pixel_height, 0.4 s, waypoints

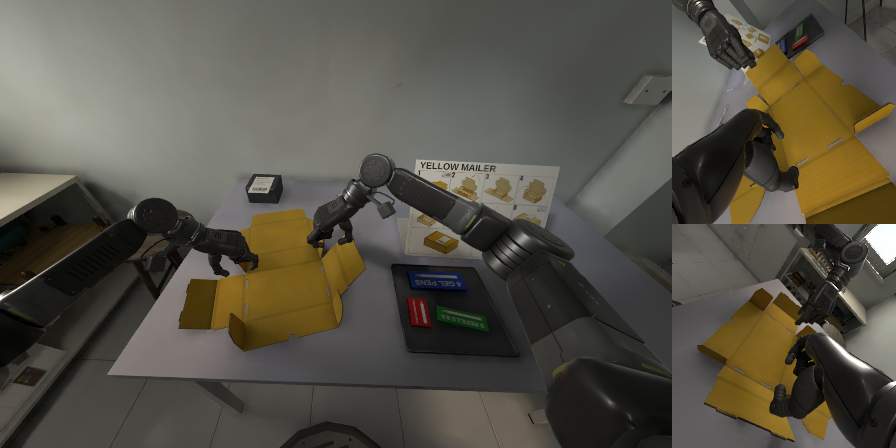R -2 427 389, 0 100 -1, -97 0 -24, 22, tips 17 21 107, 18 70 107, 6 46 71, -10 41 63, -21 40 55. L -236 483 349, 4 100 2, -97 5 -25, 31, tips 16 -15 120, 16 -78 118, 6 -44 73, -10 -40 65, -22 -39 59. Base. Head -15 36. Camera 562, 2 67 74, 100 -3 0

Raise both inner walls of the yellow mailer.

R300248099501479499526t500483517i498518517m500498503r500500503l501498503 L198286075501477493501t500498487i500499491m500500502r500499501l501500501
